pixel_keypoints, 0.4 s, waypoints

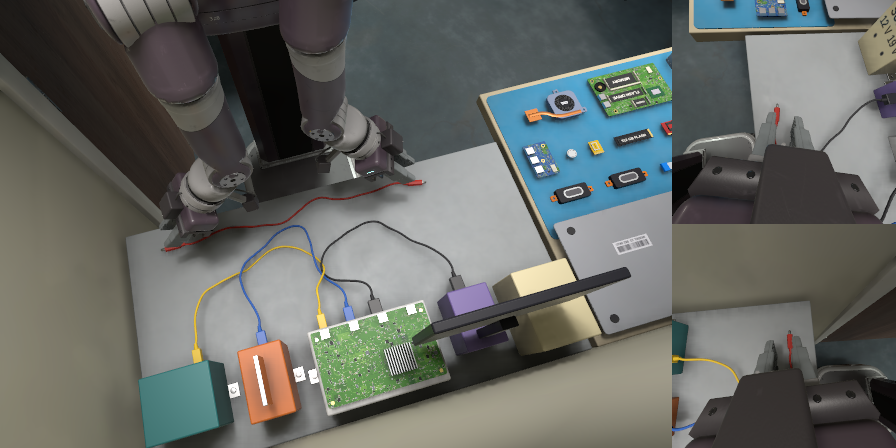R -289 16 777, -59 48 65, -36 -87 32, 24. L 128 -100 816, 65 28 70, -3 94 -35, 24. Base. Camera 813, -1 -35 -94

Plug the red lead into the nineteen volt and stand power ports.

R365465515340529517336495517 L532383515571433517568401516 B500500500
